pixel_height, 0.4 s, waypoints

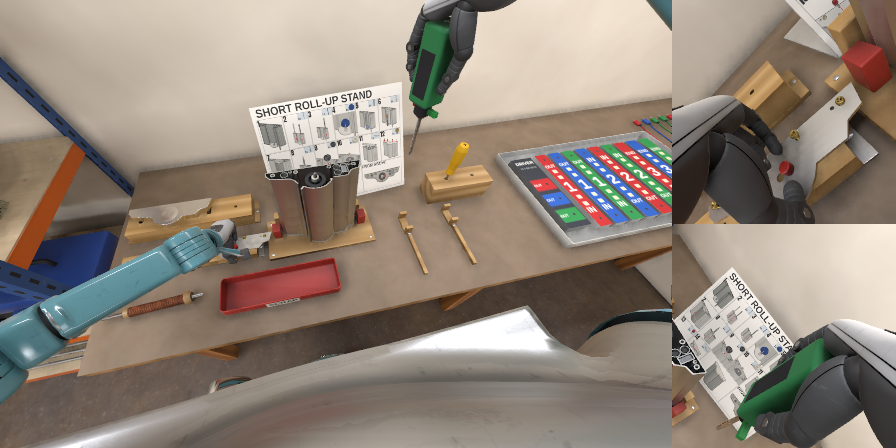R 145 196 398, 0 100 0, -52 0 85, 36, tips 15 20 124, 24 71 125, 6 71 125. L -275 602 315, 0 100 0, 20 1 -98, 19, tips 17 -22 106, 17 -70 107, 7 -43 71. Base. Camera 623, 0 84 55, 100 0 0

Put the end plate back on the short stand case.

R429076428500500500485t502531490i498483495m499485495 L230240059500500500484t501492498i502508498m500500501 B500500500
